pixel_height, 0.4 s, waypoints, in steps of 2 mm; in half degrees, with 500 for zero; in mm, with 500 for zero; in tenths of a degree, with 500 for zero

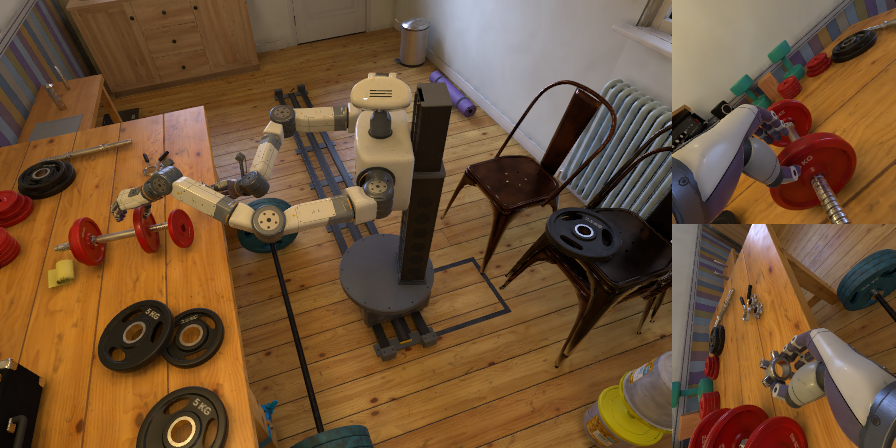R -524 939 1033, -97 11 -21, -11 57 81, 39, tips 15 26 124, 21 77 125, 4 84 125, -12 76 122, -28 78 109. L -699 870 864, -36 93 2, 93 35 5, 48, tips 15 -15 125, 21 -78 125, 4 -78 125, -12 -79 122, -28 -80 110. Base. Camera 1806, -4 74 67, 100 6 0

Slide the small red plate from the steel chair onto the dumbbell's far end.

R205190434500500500485t502532487i498487497m502479495r500500500l500500500 L137206481500503488500t500500500i500499500m500500501r500501500l500501500 B500500500
